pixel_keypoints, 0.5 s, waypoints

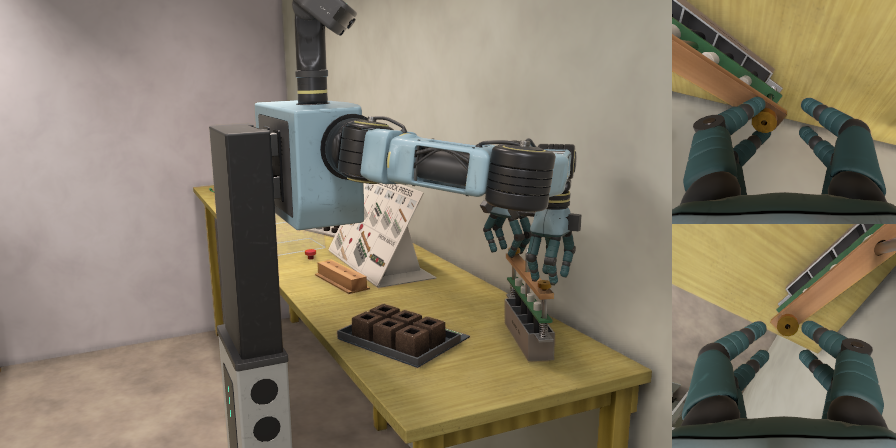R 423 95 1279, 3 97 24, 65 -20 73, 36, tips 19 -26 131, 19 26 131, -19 26 131, -19 -26 131. L 410 56 1547, 3 97 24, -58 -18 79, 37, tips 18 25 131, 19 -27 131, -19 -23 131, -19 26 131. Base. Camera 622, -4 -97 -24

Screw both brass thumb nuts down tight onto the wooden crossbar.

R714482499705577498717565501t500500501i500500500m500501500r500500500 L673460500664530499679536502i500503500m500500500r500500500 B500500500
